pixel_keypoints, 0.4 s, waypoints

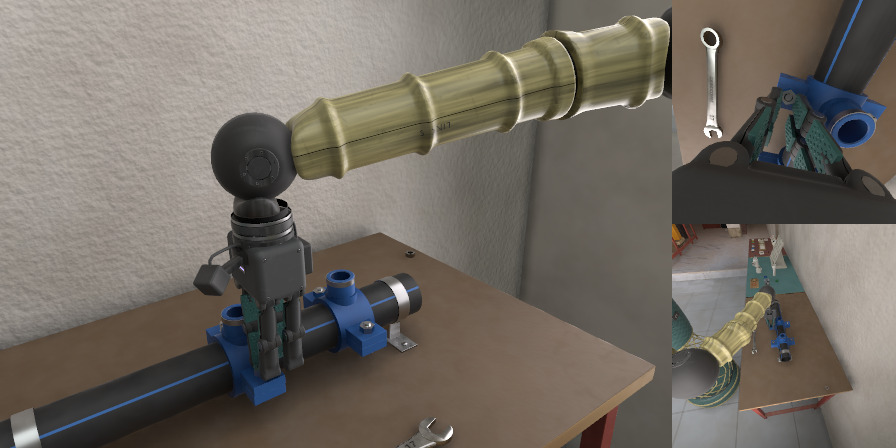R -70 148 597, 4 93 37, -54 -29 79, 17. Camera 453, -4 -93 -37

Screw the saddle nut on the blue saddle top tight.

R431551494444702497436681491
